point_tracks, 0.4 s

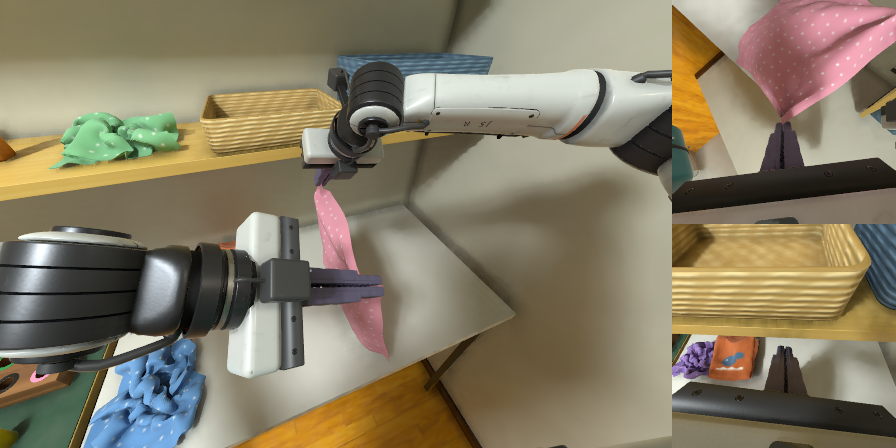R -34 -100 501, -31 16 94, 94 -9 32, 2. L 45 82 293, 77 17 62, -10 -92 38, 3. Base. Head -12 40. Camera 1377, 0 -77 -64
0: (336.8, 154.7, 0.389)
1: (315.1, 178.5, 0.498)
2: (324.6, 178.2, 0.505)
10: (286.8, 286.4, 0.219)
11: (368.0, 277.2, 0.298)
12: (370.8, 295.0, 0.289)
base: (0.000, 0.000, 0.000)
head: (-0.208, 0.700)

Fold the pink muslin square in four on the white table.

0: (348.5, 171.6, 0.417)
1: (324.4, 189.0, 0.526)
2: (333.3, 188.7, 0.533)
10: (311.9, 301.7, 0.243)
11: (381.2, 288.8, 0.321)
12: (383.6, 307.4, 0.312)
